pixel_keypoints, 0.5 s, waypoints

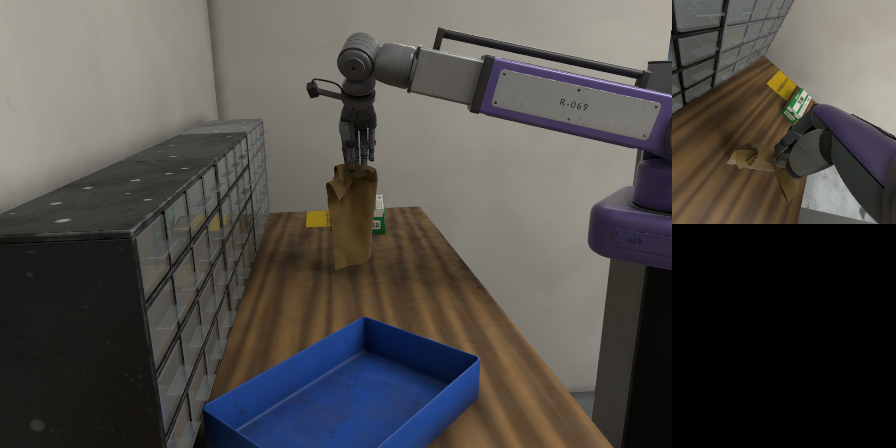R 31 -123 1081, 4 98 20, -3 -19 98, 0, tips 15 40 123, 21 53 121, 4 51 124, -12 48 120, -28 50 106. Camera 423, -3 -96 -28

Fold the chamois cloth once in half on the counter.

R515375467517467465516464466t502518492i500492497m501494497r500500500l500501500
